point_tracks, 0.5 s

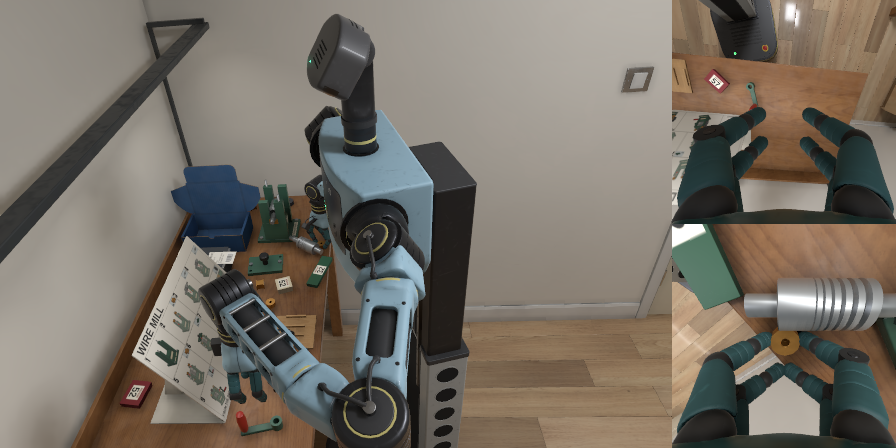R -41 59 1741, 8 80 59, -78 -32 54, 23, tips 19 -18 130, 19 21 131, -19 6 126, -19 -6 126. L -150 290 905, 9 80 59, 4 59 -81, 37, tips 19 27 131, 19 -26 131, -19 -26 131, -19 26 131. Base. Camera 1897, -8 -80 -59
0: (320.0, 212.0, 1.670)
1: (328.2, 242.0, 1.729)
2: (318.7, 237.9, 1.753)
3: (0.019, -0.018, 0.130)
4: (0.019, 0.021, 0.131)
5: (-0.019, 0.006, 0.126)
6: (-0.019, -0.006, 0.126)
10: (238.9, 338.6, 0.834)
11: (250.9, 396.1, 0.882)
12: (253.7, 369.5, 0.928)
13: (0.019, 0.027, 0.131)
14: (0.019, -0.026, 0.131)
15: (-0.019, -0.026, 0.131)
16: (-0.019, 0.026, 0.131)
base: (0.000, 0.000, 0.000)

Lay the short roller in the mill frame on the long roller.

0: (320.0, 206.7, 1.681)
1: (326.5, 236.0, 1.744)
2: (320.3, 233.4, 1.759)
3: (0.019, -0.008, 0.127)
4: (0.019, 0.005, 0.126)
5: (-0.019, 0.005, 0.126)
6: (-0.019, -0.005, 0.126)
10: (239.0, 338.7, 0.834)
11: (251.0, 396.3, 0.881)
12: (253.9, 369.5, 0.928)
15: (-0.019, -0.027, 0.132)
